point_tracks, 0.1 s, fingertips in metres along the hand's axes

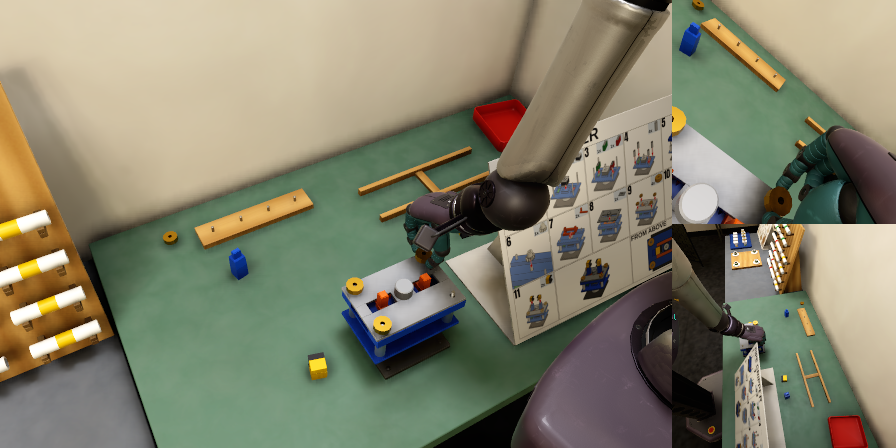R 133 45 889, 0 68 73, -52 -62 58, 10, tips 16 30 124, 16 65 125, 6 44 73, -10 40 65, -21 39 59. Camera 807, 0 -68 -73
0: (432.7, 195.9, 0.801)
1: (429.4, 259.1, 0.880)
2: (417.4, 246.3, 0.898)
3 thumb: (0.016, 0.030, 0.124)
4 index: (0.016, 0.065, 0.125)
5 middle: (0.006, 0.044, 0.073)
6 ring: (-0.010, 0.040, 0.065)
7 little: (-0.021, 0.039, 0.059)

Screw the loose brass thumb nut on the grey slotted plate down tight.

0: (433.0, 196.0, 0.801)
1: (427.5, 257.1, 0.883)
2: (419.4, 248.4, 0.895)
3 thumb: (0.019, 0.065, 0.108)
4 index: (0.022, 0.031, 0.108)
5 middle: (0.006, 0.044, 0.071)
6 ring: (-0.010, 0.040, 0.063)
7 little: (-0.020, 0.039, 0.056)
